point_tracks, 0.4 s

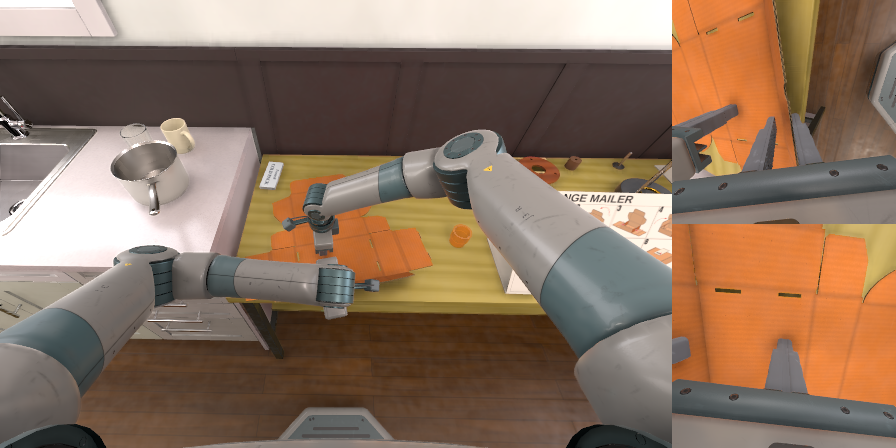R -40 83 912, -1 52 85, -13 -85 51, 0. L -24 175 802, -9 23 97, 18 96 -21, 25. Base. Head 0 52. Camera 1586, 0 -61 -79
0: (320.9, 230.7, 0.809)
1: (322.4, 253.0, 0.907)
2: (321.7, 247.2, 0.917)
10: (329.3, 286.7, 0.686)
11: (327.8, 296.1, 0.798)
12: (324.8, 279.3, 0.807)
base: (0.000, 0.000, 0.000)
head: (0.000, 0.906)

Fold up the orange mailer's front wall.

0: (321.4, 233.3, 0.814)
1: (322.9, 255.6, 0.910)
2: (322.2, 249.8, 0.921)
10: (329.1, 286.6, 0.687)
11: (326.9, 291.3, 0.801)
12: (325.5, 283.8, 0.805)
